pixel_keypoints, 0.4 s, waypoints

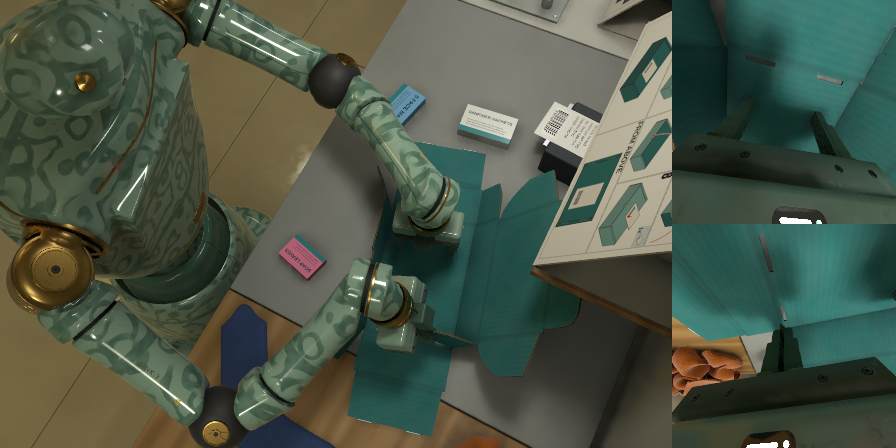R 151 181 1112, 51 43 74, 24 -90 36, 3. L 162 37 1213, 10 37 92, 97 17 -17, 78. Base. Camera 1161, -10 -38 -92

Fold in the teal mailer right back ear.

R541630537576676531579652532 L592496508617540508561524507 B500500500
